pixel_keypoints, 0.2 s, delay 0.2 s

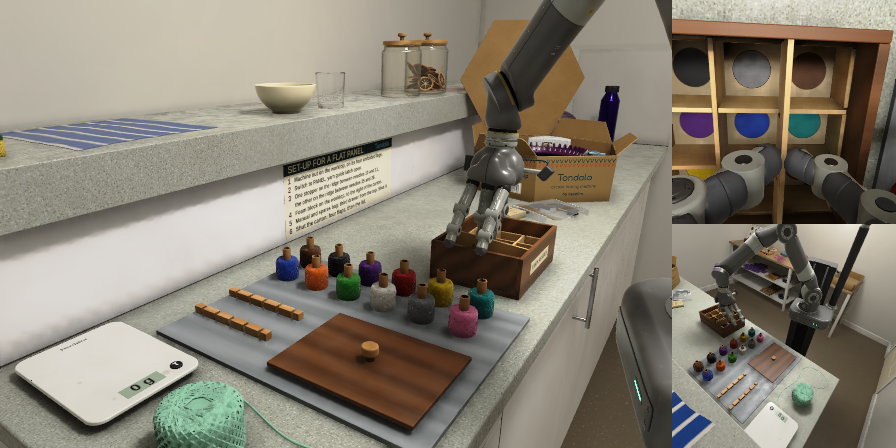R 302 21 1034, -6 96 26, -59 18 -79, 0, tips 0 -13 176, 30 114 165, 0 9 178, -30 114 165. Base. Camera 442, -1 -95 -31

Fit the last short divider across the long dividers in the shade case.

R657421501651509498648512498t500510496i500487508m500488495r500487508 B500500500
